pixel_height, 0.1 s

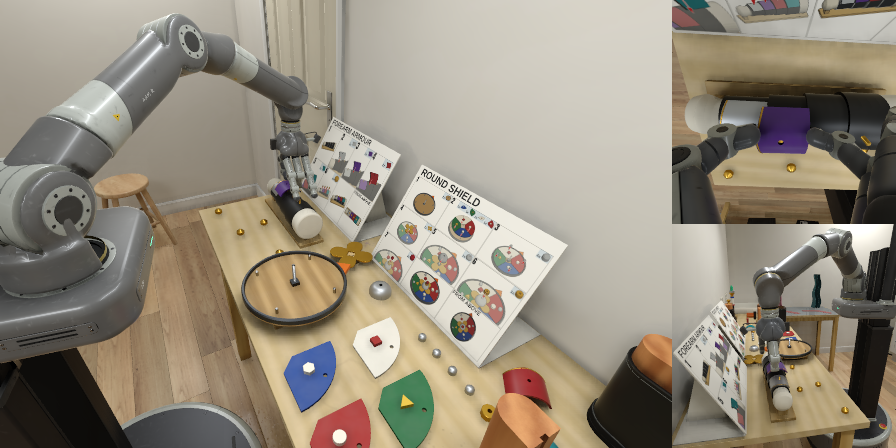R -145 529 1091, -5 100 -2, 46 0 -89, 49, tips 0 -38 162, 30 116 165, 0 35 164, -30 120 161. Base. Camera 657, 0 53 85, 100 0 0

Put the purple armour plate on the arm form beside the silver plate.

R290184121499500502485t500502500i500502499m500497500
